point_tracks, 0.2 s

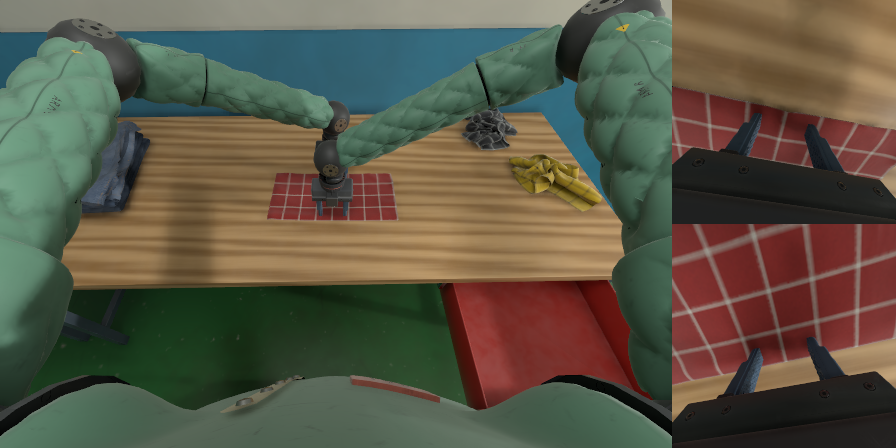R -10 -38 857, 0 57 82, 100 1 -1, 62. L -6 -162 944, 0 62 78, 100 2 -1, 61. Base. Head 0 54. Camera 1497, 0 -57 -82
0: (331.2, 182.8, 0.759)
1: (318.1, 210.1, 0.857)
2: (345.3, 210.5, 0.856)
10: (333.0, 143.9, 0.850)
11: (345.3, 174.4, 0.943)
12: (320.9, 174.0, 0.944)
base: (0.000, 0.000, 0.000)
head: (-0.001, 0.949)

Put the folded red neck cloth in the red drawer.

0: (331.3, 184.0, 0.762)
1: (318.2, 211.0, 0.861)
2: (345.3, 211.3, 0.860)
10: (333.0, 145.3, 0.852)
11: (345.3, 175.6, 0.946)
12: (321.0, 175.1, 0.947)
head: (-0.001, 0.946)
